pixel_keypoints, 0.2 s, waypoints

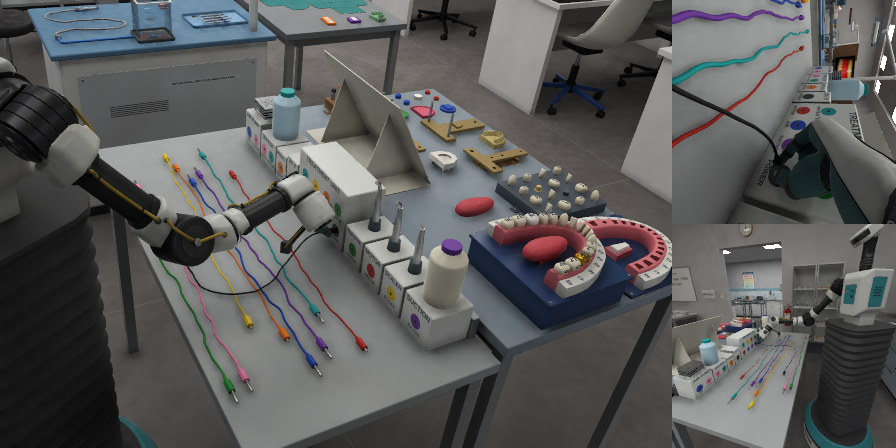R -20 15 1684, 49 42 76, -56 -52 65, 0, tips 22 40 123, 16 61 126, 6 45 63, -10 43 55, -22 42 51. Base. Camera 1022, 9 -82 -57

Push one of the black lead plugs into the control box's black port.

R465475503494513499490505500t500536479i509457475m500500500r500500500l500500500 B500500500
